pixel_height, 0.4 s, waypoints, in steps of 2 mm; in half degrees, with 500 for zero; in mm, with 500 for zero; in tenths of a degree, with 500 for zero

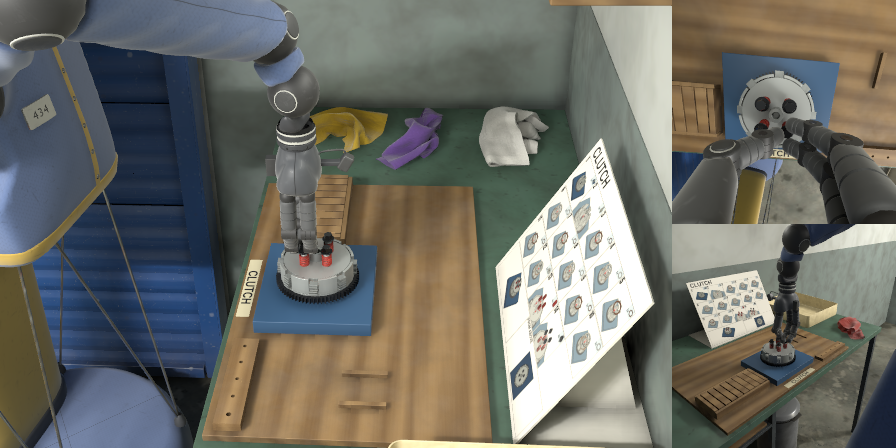R -78 872 1266, 1 100 0, -6 0 -100, 0, tips 0 -11 176, 15 11 178, -15 9 178. Base. Camera 1805, -2 56 83, 100 3 0

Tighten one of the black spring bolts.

R304239466500593501500t500505498i500496498m500495498 B500500500
